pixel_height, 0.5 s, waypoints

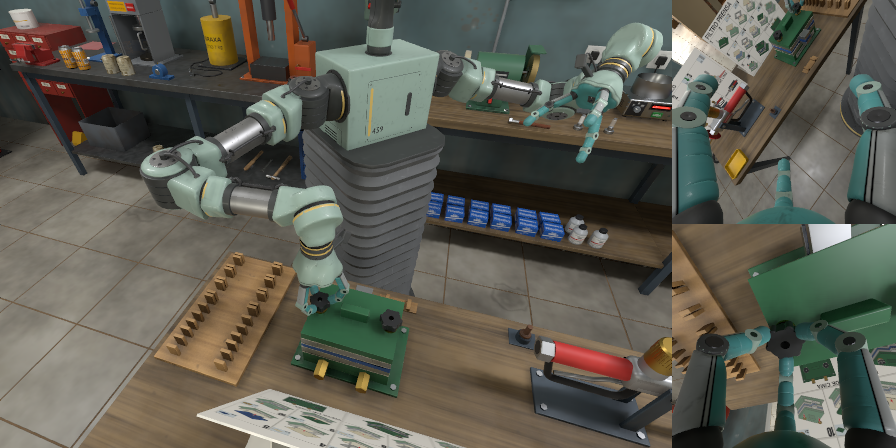R -35 595 442, -1 100 0, 40 1 -92, 33, tips 0 -25 145, 24 9 145, -19 14 145. L 501 344 696, -61 61 -51, -64 0 77, 142, tips 0 82 147, 71 -41 147, -71 -41 147. Base. Camera 747, 0 66 75, 100 0 0

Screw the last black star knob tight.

R318299152499532499485t501522489i463503482m515469484 L565132403500500500500 B500500500
